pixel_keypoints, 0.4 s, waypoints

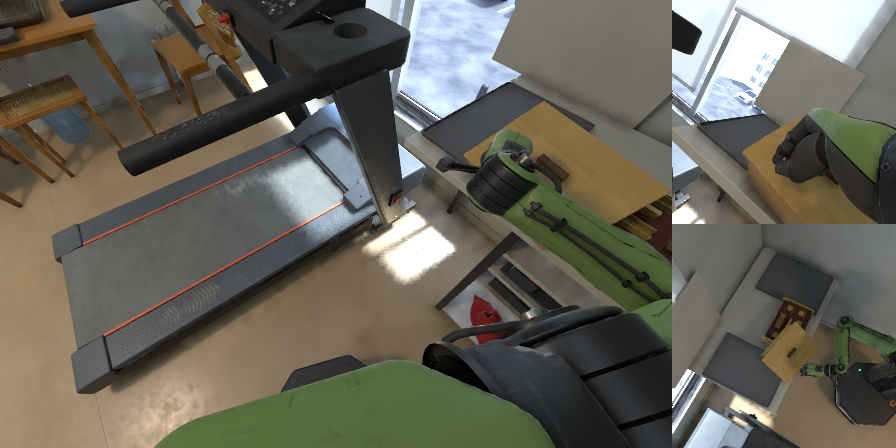R 321 -126 582, 23 13 97, 55 -84 -1, 0, tips 15 44 124, 24 52 126, 6 51 125, -10 41 60. Base. Camera 550, 0 -54 -84

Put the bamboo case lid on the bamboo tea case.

R681363478657408481663396480t500503499i499498499m501499500r500499500 B500500500
